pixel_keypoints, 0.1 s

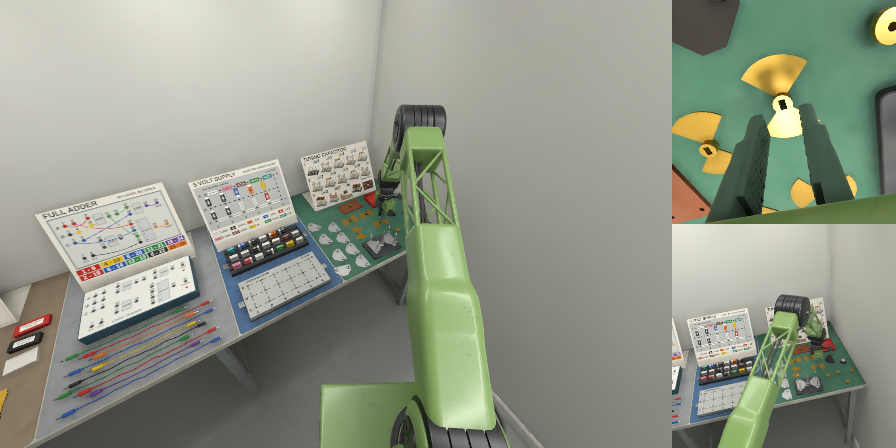R 240 -34 1316, 0 72 69, 44 62 -65, 27. Base. Head -1 44. Camera 919, 0 -73 -69

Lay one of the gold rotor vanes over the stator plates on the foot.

R547463502 B500500500 E499500
